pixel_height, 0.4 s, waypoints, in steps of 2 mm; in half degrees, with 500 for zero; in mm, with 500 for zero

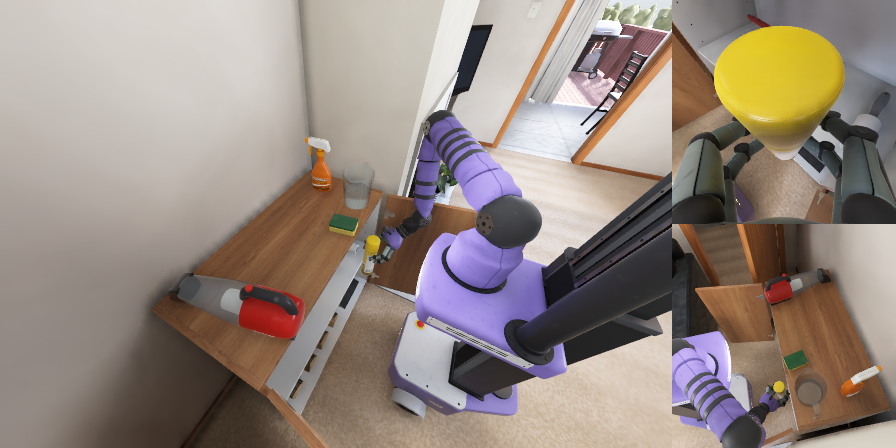R 152 770 590, -74 64 -21, -27 0 96, 46, tips 19 -31 147, 18 31 146, -18 31 146, -18 -31 146. Camera 1392, 0 71 71, 100 0 0

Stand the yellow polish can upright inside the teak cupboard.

R352249301500519500485t500515496i500477493m500477493r500523493
